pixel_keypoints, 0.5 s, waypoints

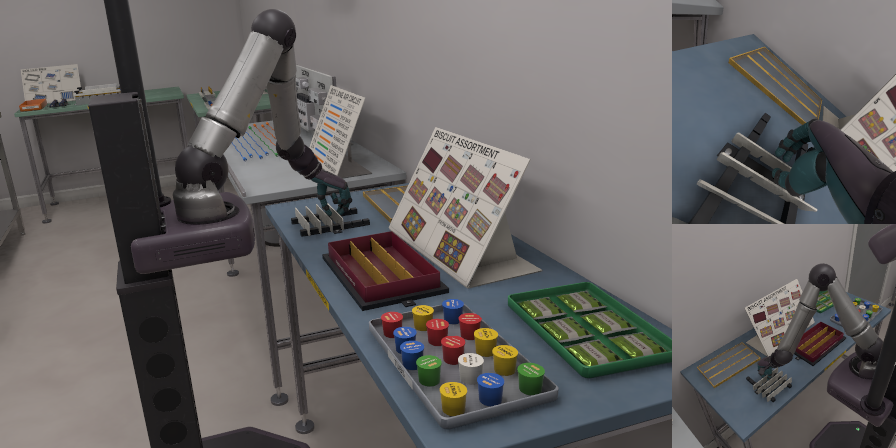R -4 -38 1802, 7 94 34, 95 -17 25, 16, tips 15 32 124, 24 63 126, 7 63 125, -10 40 66, -21 39 59. Base. Camera 1460, -7 -94 -34

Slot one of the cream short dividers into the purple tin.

R494418500494479501500478499t500509500i500488500m500489500r500500500l500500500
